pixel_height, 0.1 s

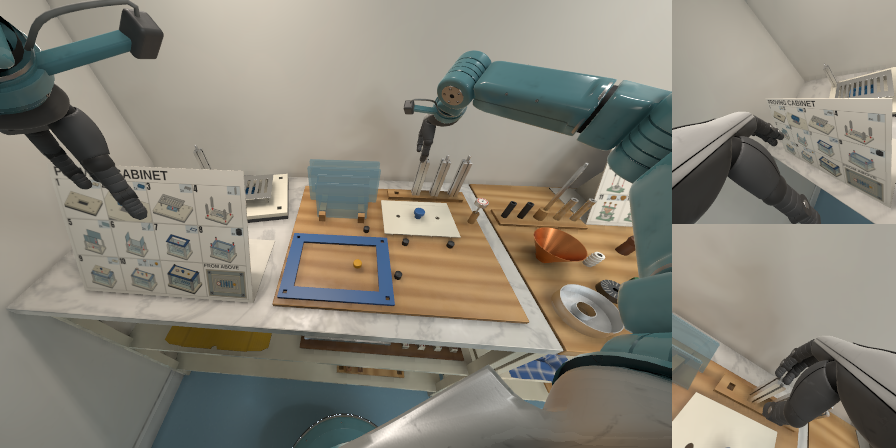R 239 304 572, -1 100 1, 24 0 97, 37, tips 15 21 124, 24 73 126, 6 73 126. L -270 164 216, -1 100 0, 84 1 -55, 96, tips 15 12 123, 21 -106 124, 4 -106 125. Base. Head -22 46. Camera 508, 0 72 70, 100 0 0

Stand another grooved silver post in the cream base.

R421151204500500499501t500500500i500500500m500500500 L109190343500500500500t500500500i500500500 B490494486
